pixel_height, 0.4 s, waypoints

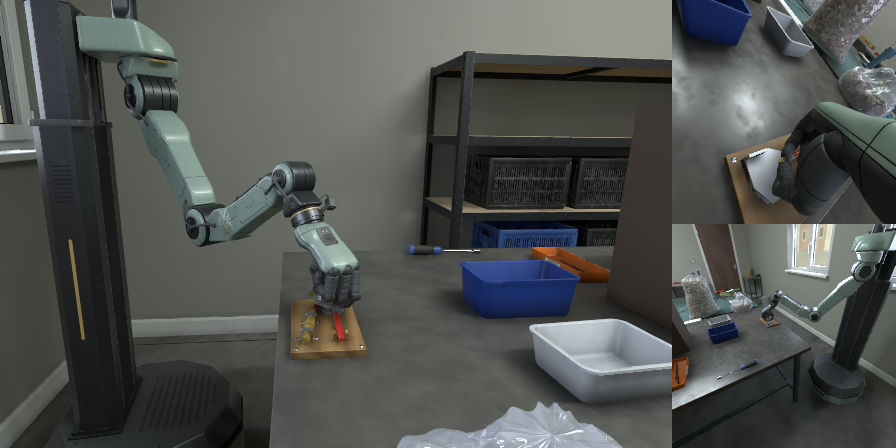R -3 331 753, -8 99 7, 68 10 -73, 0, tips 21 43 128, 25 68 130, 8 52 83, -13 49 74. Base. Camera 361, 0 22 98, 100 -1 0

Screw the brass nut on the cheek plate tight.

R331304029494574506500t502505498i501494497m500500495r500501496
